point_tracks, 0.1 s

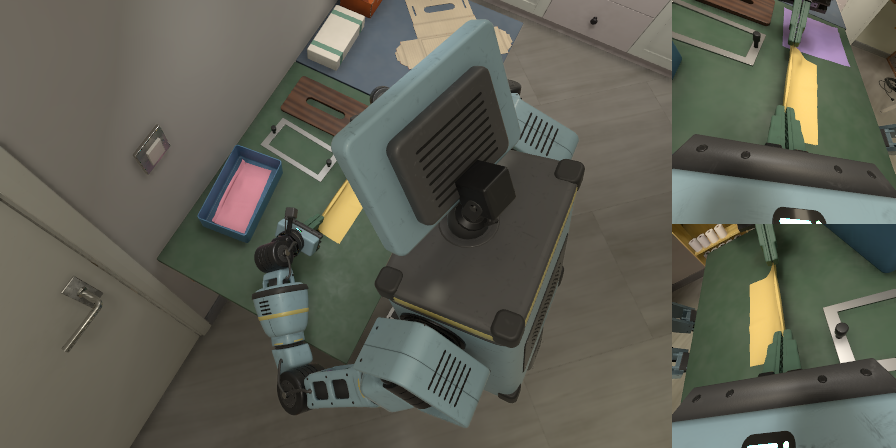R 47 -153 1406, -39 88 28, -85 -46 27, 1. L -49 -12 1348, 48 -43 77, 85 46 -26, 1. Base. Camera 1302, 3 -36 -93
0: (368.9, 128.8, 1.372)
1: (354.8, 170.2, 1.403)
2: (348.3, 166.9, 1.409)
10: (292.9, 238.8, 1.256)
11: (320.3, 220.5, 1.345)
12: (313.7, 216.8, 1.351)
base: (0.000, 0.000, 0.000)

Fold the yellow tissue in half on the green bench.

0: (366.1, 131.0, 1.391)
1: (350.2, 170.8, 1.424)
2: (344.2, 167.5, 1.428)
10: (290.5, 239.7, 1.274)
11: (315.5, 220.5, 1.366)
12: (309.4, 216.9, 1.369)
